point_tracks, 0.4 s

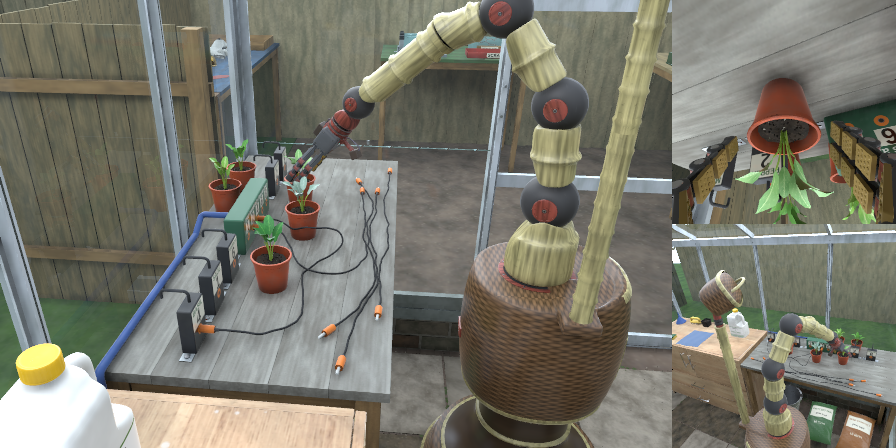R -91 -143 1599, -54 60 60, -44 40 -80, 106. Base. Camera 691, 0 -89 -45
0: (325.2, 143.9, 1.527)
1: (313.4, 165.5, 1.649)
2: (291.6, 180.2, 1.548)
base: (0.000, 0.000, 0.000)

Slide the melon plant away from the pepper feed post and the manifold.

0: (319.0, 152.5, 1.546)
1: (307.0, 173.3, 1.666)
2: (286.3, 187.6, 1.571)
